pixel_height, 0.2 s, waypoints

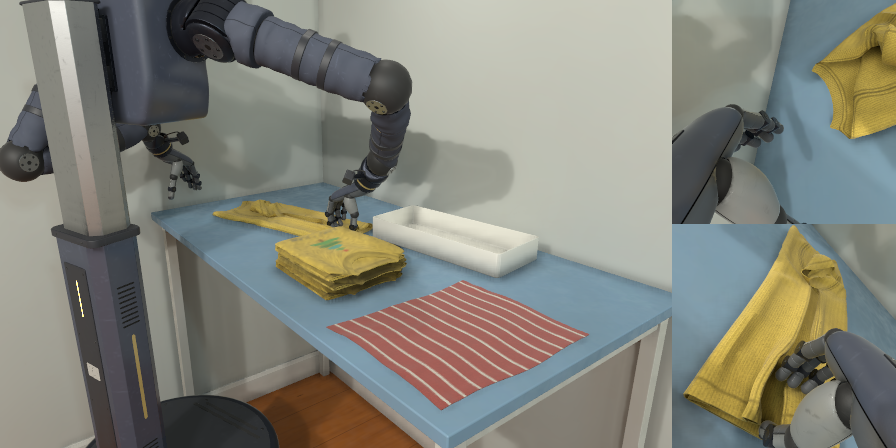R 8 421 1283, -4 100 4, -75 -6 65, 42, tips 15 18 125, 21 75 125, 4 75 125, -13 76 122, -27 78 109. L -448 360 1476, 0 100 0, -40 0 -92, 96, tips 15 12 123, 21 -106 124, 4 -106 125, -13 -107 122, -28 -104 102. Base. Camera 442, -1 30 95, 100 2 0

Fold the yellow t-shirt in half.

R341228018500500500501t500500500i500500500m500500500r500500500l500500500 L184190082t500500500i500501500m500501500r500501500l501500500 B500500500
